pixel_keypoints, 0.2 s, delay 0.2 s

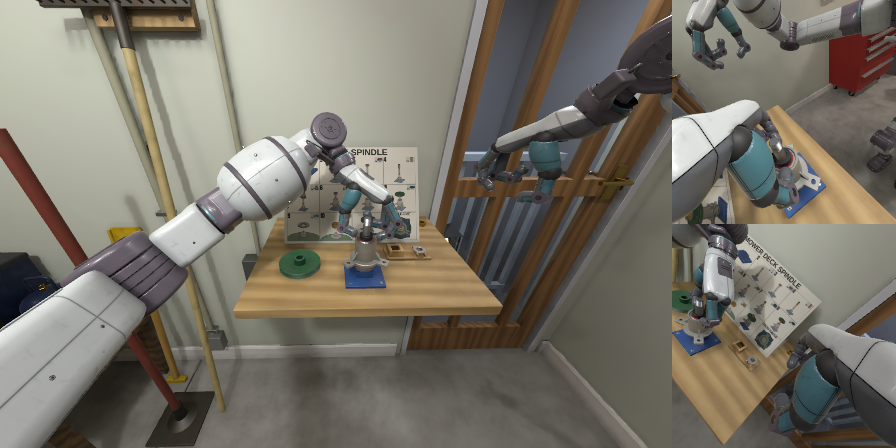R 344 -57 458, 0 89 46, -36 -43 83, 29, tips 24 23 133, 24 92 135, 9 54 93. L 71 33 520, -6 97 22, -97 -11 21, 25, tips 24 -27 133, 25 -90 135, 9 -54 91. Camera 381, 0 -88 -47

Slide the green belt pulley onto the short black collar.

R689363500681465495654451506t500500500i500500500m500500500 L534437509522513507538516510t500499500i500500500m500500502
